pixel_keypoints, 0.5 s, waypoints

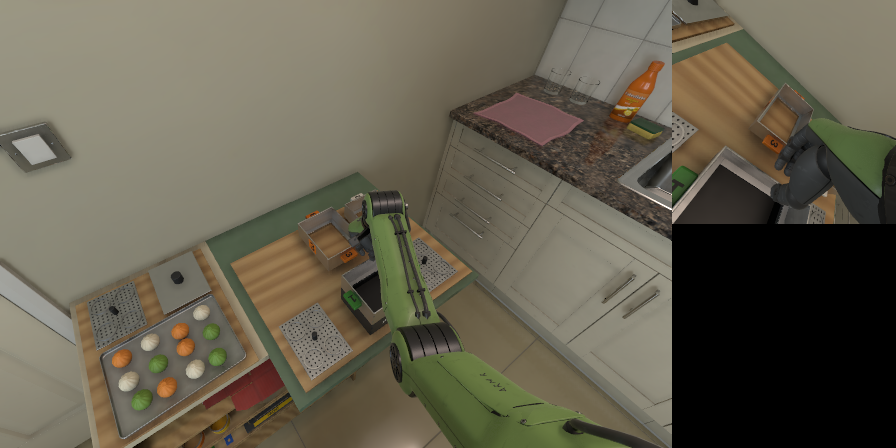R 82 74 835, 27 74 62, -49 -44 75, 18, tips 15 30 125, 24 63 126, 6 63 125, -10 40 66. Base. Camera 821, 0 -67 -74

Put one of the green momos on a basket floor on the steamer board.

R520482484535541489528532483t500500500i500500500m500500500r500500500 B500500500
